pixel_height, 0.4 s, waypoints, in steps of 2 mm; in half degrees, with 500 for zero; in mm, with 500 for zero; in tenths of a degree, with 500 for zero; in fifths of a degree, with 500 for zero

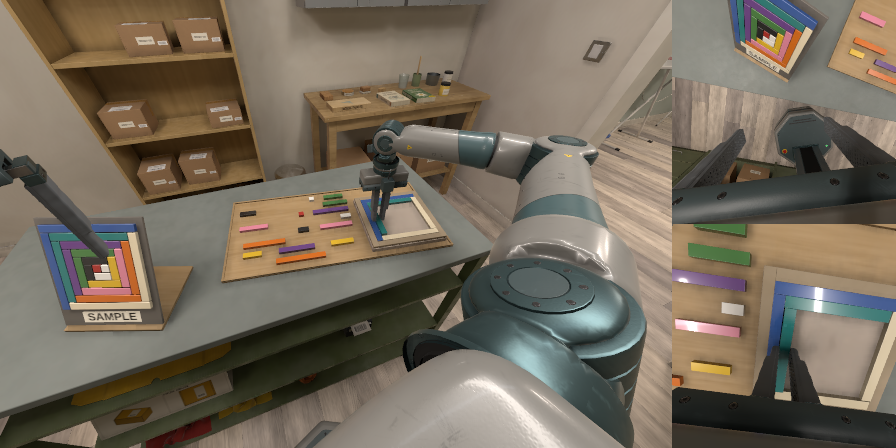R 135 535 591, 0 100 -3, 98 0 19, 17. L -377 257 176, 0 100 0, 77 0 64, 128. Base. Head -40 44. Camera 1440, 0 69 72, 100 0 0

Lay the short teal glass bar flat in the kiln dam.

R376215452503500500483 L029273592500500500500 B500500500
